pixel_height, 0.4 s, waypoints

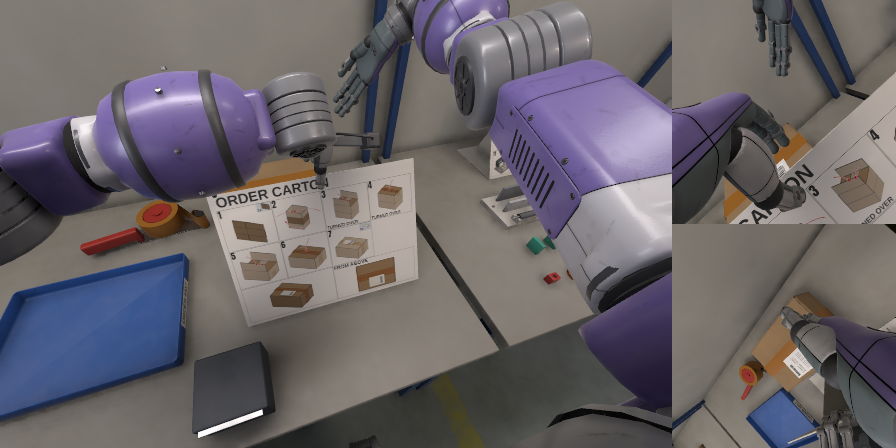R -20 197 577, -96 13 -26, 3 93 35, 30, tips 56 103 74, 27 143 97, 4 153 102, -17 145 98. L -30 314 407, -1 98 17, 5 17 -98, 50, tips 15 -15 124, 21 -79 125, 4 -79 126, -12 -80 122. Base. Head -17 49. Camera 599, 0 76 65, 100 0 0

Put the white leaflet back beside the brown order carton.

R325068403500500500499t500500500i500500500m500500500r500500500 L318152319500500500501t500500500i500500500m500500500r500501500 B500500500
